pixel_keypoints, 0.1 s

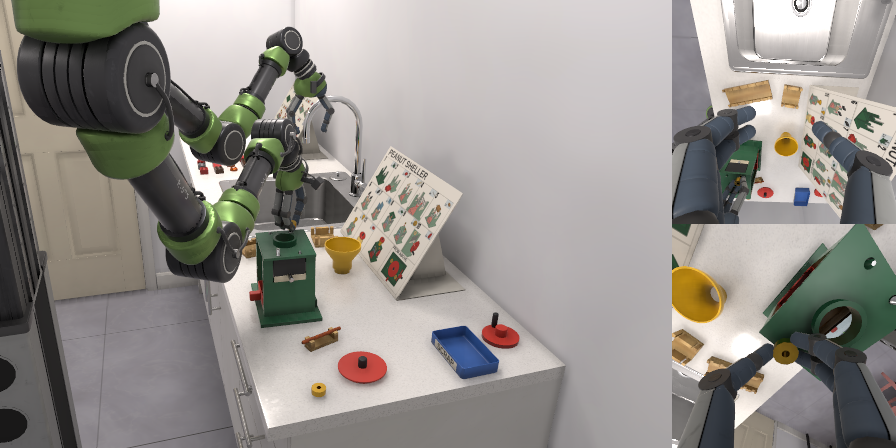R -105 -5 1333, -3 91 42, -46 36 -81, 18, tips 0 -18 145, 12 16 146, -12 18 146. L -73 -270 1583, -3 92 40, 96 -9 27, 62, tips 0 40 146, 12 -39 147, -12 -39 147. Base. Camera 709, 3 -92 -39

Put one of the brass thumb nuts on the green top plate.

R455425501457494496453499506t500514495i500490497m500486496 L474290500488354501458356500t500500500m500500500 B500500500
